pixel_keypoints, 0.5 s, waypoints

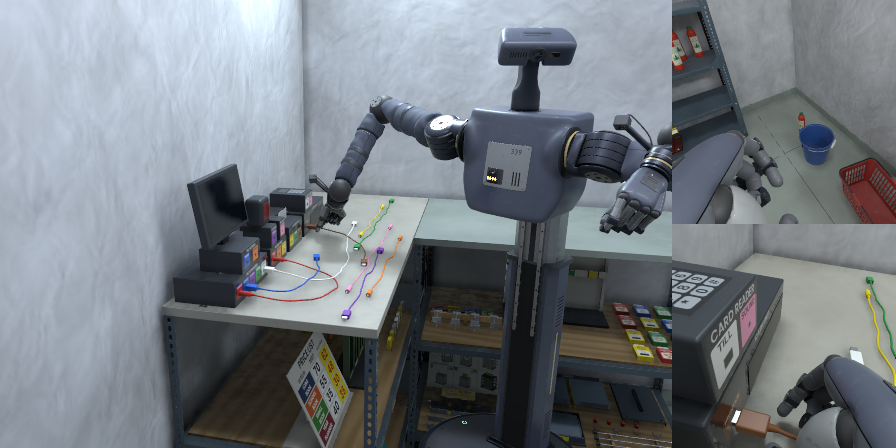R -56 9 2080, -47 78 41, 34 -27 90, 14, tips 13 27 124, 15 68 125, 7 43 70, -10 41 62, -22 39 56. L 491 11 1099, -45 77 46, 43 -26 86, 15, tips 17 -26 106, 17 -68 108, 7 -44 74, -10 -40 66, -21 -39 60. Base. Camera 636, 0 -96 -29

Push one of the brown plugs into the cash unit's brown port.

R499461500482503502484501498t501507500i500490500m499500504r500499504l501500504 L806430500t500500500i500500500m500500500r500500500l500500500 B500500500
